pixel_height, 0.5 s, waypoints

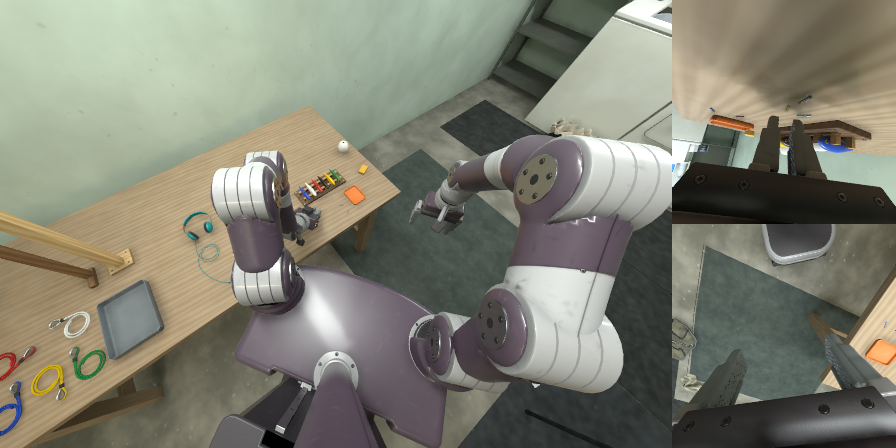R 287 612 316, 0 100 0, -94 0 34, 94. L -84 824 483, 34 64 69, -90 1 44, 15. Camera 855, 0 89 46, 100 0 0

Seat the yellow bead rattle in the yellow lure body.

R428223243 L315212022500503500500
